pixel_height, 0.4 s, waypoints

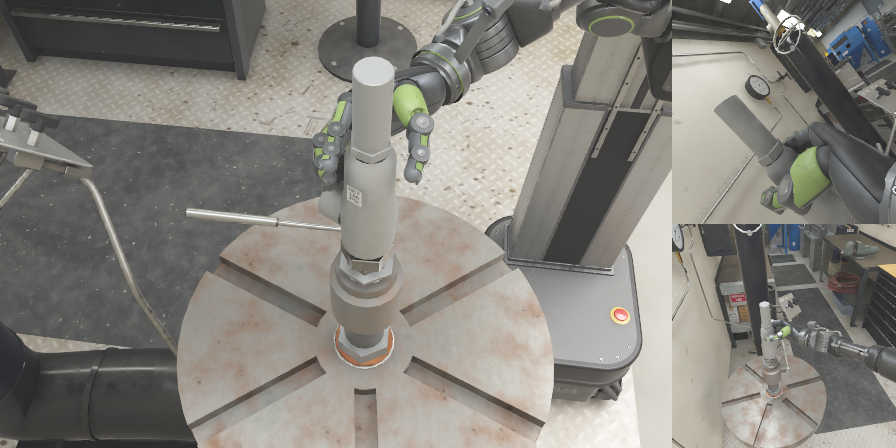R 22 484 395, -7 10 -99, -100 0 7, 61, tips 17 12 113, 25 88 113, 7 89 114, -11 89 111, -28 87 96. Camera 868, -2 83 56, 100 2 0

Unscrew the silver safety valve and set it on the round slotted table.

R370166384500500500489t500507500i500499500m500492500r500492500l500494502
